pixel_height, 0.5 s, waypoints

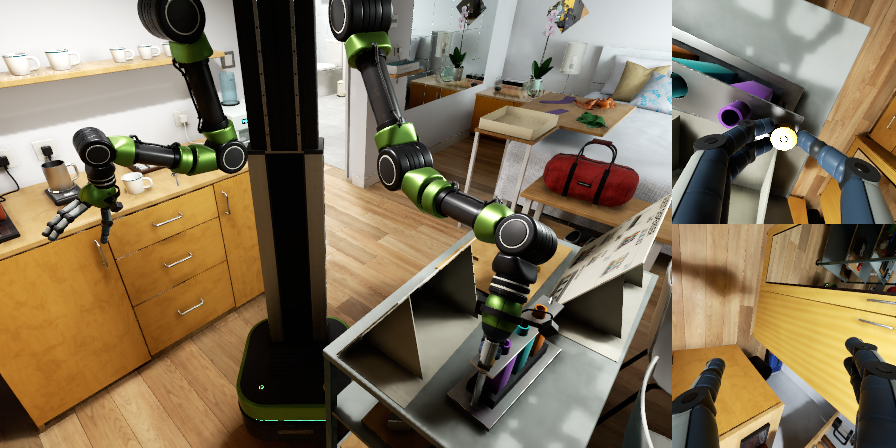R -645 546 823, -45 77 -46, -29 -61 -74, 126, tips 0 -75 146, 12 74 147, -12 74 147. L 276 591 482, 1 100 3, -52 3 -85, 23, tips 0 22 144, 12 -19 146, -12 -18 146. Base. Camera 744, 0 53 85, 100 0 0

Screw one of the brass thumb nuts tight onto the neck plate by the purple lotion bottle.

R079235198500500500500i500500500m500500500 L486357154498468500478t500478491i500517493m500517494 B500500500
